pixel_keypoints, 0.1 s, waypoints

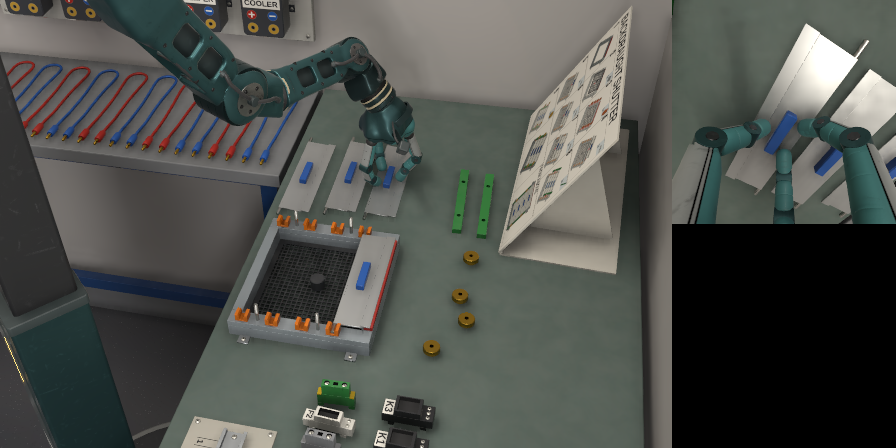R 94 -96 1629, 3 75 66, -97 -14 20, 34, tips 0 -25 152, 22 13 152, -21 12 152. Base. Camera 1022, -4 -75 -66

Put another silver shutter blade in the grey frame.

R548344502561426502536422501t500503500i498499501m502499501 B500500500
